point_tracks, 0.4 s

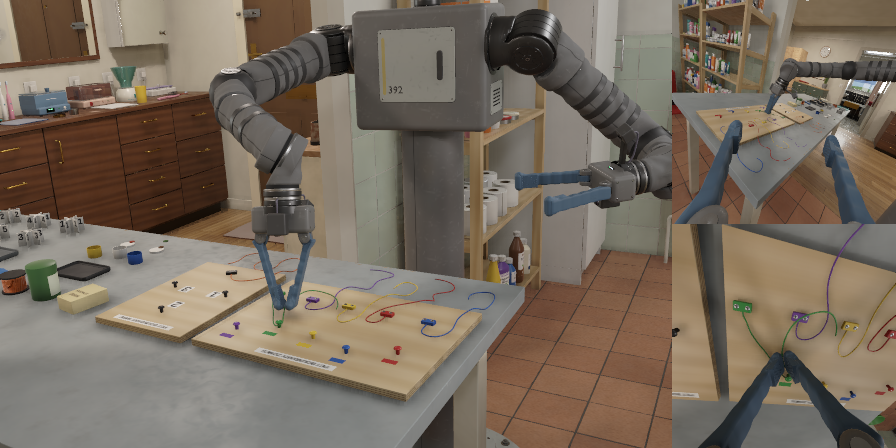R -85 131 1151, 2 100 5, 98 -1 -20, 1. L 354 -55 1214, -99 15 -7, -12 -36 93, 124. Camera 487, -6 -96 -29
0: (282.7, 230.0, 1.145)
1: (278.6, 301.1, 1.153)
2: (290.7, 301.2, 1.149)
10: (599.3, 181.8, 1.222)
11: (519.5, 179.6, 1.281)
12: (550.9, 205.4, 1.148)

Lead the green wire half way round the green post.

0: (264.5, 235.1, 1.138)
1: (260.5, 306.6, 1.147)
2: (274.0, 304.9, 1.156)
10: (599.3, 181.8, 1.222)
11: (519.4, 179.6, 1.281)
12: (550.9, 205.4, 1.148)
